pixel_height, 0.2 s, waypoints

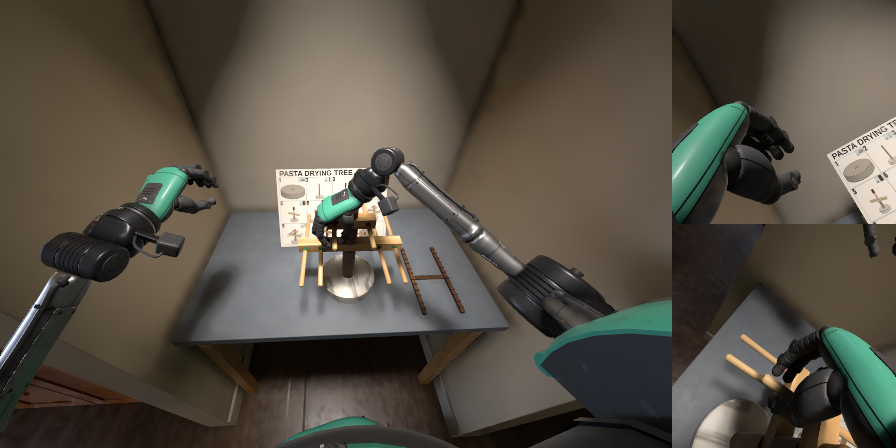R -1 389 375, 1 100 3, -100 2 -6, 19, tips 14 30 125, 24 64 126, 6 64 126, -10 42 59, -22 41 53. L -265 270 400, 20 63 75, -3 77 -63, 20, tips 15 -30 125, 21 -64 125, 4 -64 125, -12 -65 122, -28 -67 109. Base. Head -15 40. Camera 672, 0 67 74, 100 -1 0

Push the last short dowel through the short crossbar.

R333239285500500500501t500499500i500500500m500501500r500499504l501499504 L210191402500500500501t500501500i500499500m500500500l500500500 B500500500
